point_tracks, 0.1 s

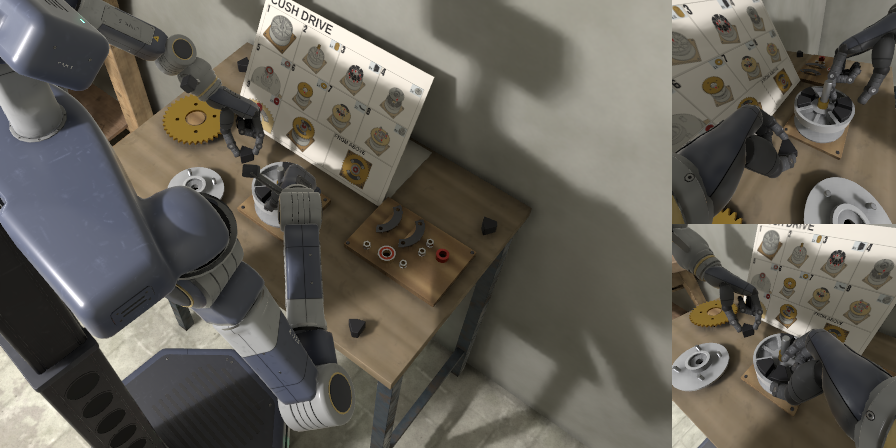R -119 -55 1398, -47 29 84, 43 -76 50, 22, tips 15 22 124, 15 74 126, 7 43 74, -10 41 66, -21 39 59. L -190 -157 1497, 8 91 41, -99 12 -7, 12, tips 15 -29 124, 16 -67 125, 7 -45 62, -10 -43 56, -22 -42 51. Base. Camera 1226, 0 -56 -83
0: (300.4, 173.9, 1.298)
1: (269.3, 202.8, 1.388)
2: (279.3, 187.1, 1.409)
3: (0.015, 0.022, 0.124)
4: (0.015, 0.074, 0.126)
5: (0.007, 0.043, 0.074)
6: (-0.010, 0.041, 0.066)
7: (-0.021, 0.039, 0.059)
10: (237.1, 92.6, 1.447)
11: (237.2, 149.5, 1.496)
12: (252.5, 147.8, 1.498)
13: (0.015, -0.029, 0.124)
14: (0.016, -0.067, 0.125)
15: (0.007, -0.045, 0.062)
16: (-0.010, -0.043, 0.056)
17: (-0.022, -0.042, 0.051)
base: (0.000, 0.000, 0.000)

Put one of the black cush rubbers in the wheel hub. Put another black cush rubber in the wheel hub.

0: (300.2, 165.7, 1.278)
1: (268.5, 196.0, 1.368)
2: (278.9, 179.6, 1.389)
4: (0.015, 0.076, 0.125)
5: (0.006, 0.043, 0.075)
10: (244.7, 89.6, 1.402)
11: (244.8, 147.9, 1.451)
12: (254.6, 147.5, 1.451)
13: (0.016, -0.040, 0.121)
14: (0.017, -0.056, 0.122)
17: (-0.021, -0.042, 0.051)
